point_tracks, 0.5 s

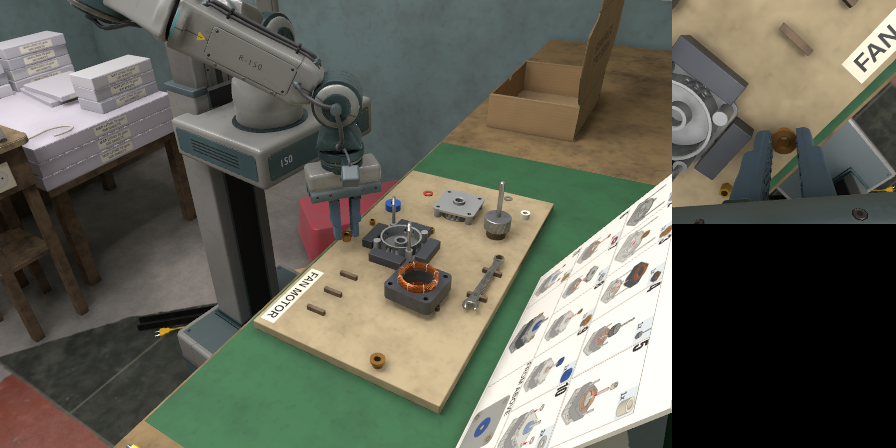R 17 9 863, 6 84 55, -97 18 -16, 18. Camera 545, -5 -83 -55
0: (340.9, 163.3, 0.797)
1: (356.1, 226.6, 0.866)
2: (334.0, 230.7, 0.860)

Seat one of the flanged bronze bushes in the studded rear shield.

0: (396.6, 143.8, 0.779)
1: (405.3, 210.4, 0.847)
2: (387.7, 213.8, 0.842)
